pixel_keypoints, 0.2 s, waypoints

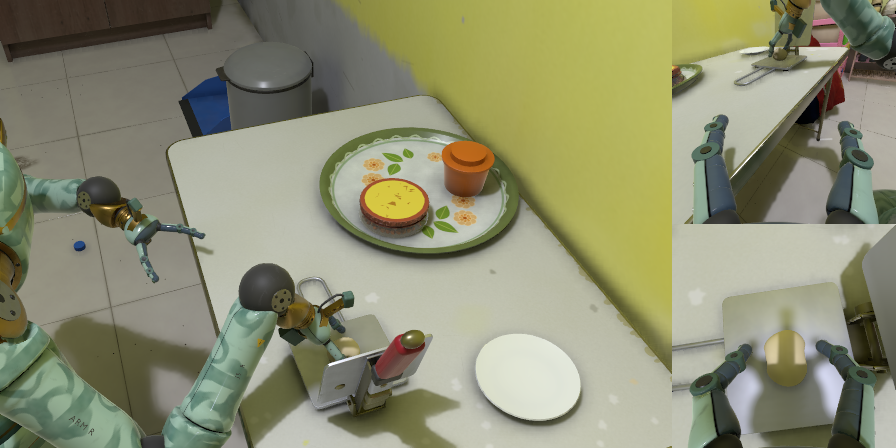R 14 166 950, 56 50 66, 27 65 -71, 50, tips 0 -31 96, 0 30 97. L -244 48 1074, 80 53 -29, -60 64 -48, 83, tips 0 50 96, 0 -49 97. Camera 795, 1 -74 -67

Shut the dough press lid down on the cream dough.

R455596471499628476516690470t500499500i500501500 L287484500
